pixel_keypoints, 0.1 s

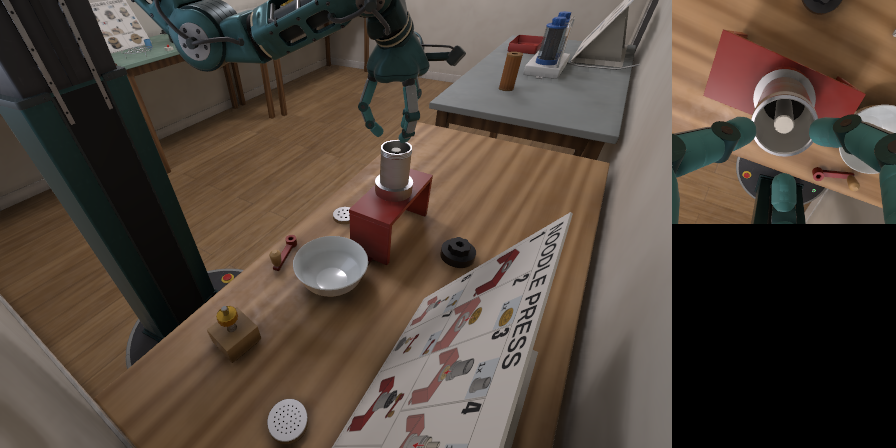R 110 -175 641, 9 77 63, -66 52 -55, 44, tips 0 -31 152, 25 15 152, -27 16 152. Base. Camera 526, -5 -77 -64

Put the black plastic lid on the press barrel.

R549242485571331493542364472t500484500i516509500m487508500
